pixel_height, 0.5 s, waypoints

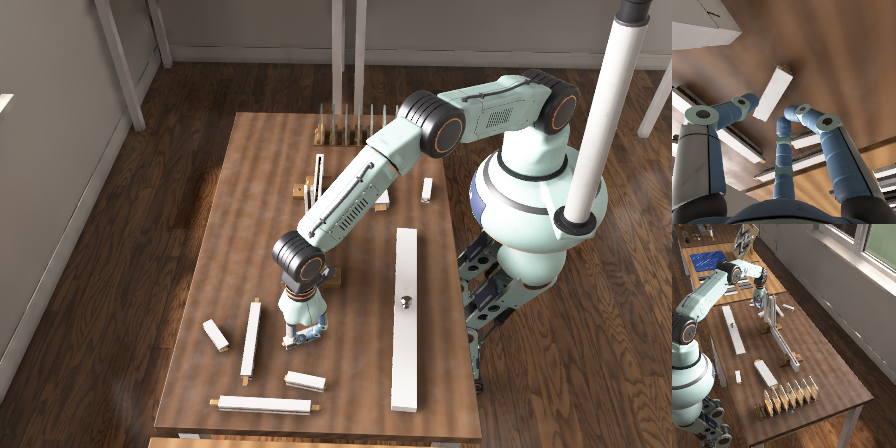R -68 1041 671, 1 100 0, 41 0 -91, 23, tips 0 -41 147, 8 5 147, -8 4 147. Base. Camera 1097, 0 72 69, 100 0 0

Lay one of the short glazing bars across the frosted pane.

R304340017499500501499t500500500i499499500m500500500 B500500500
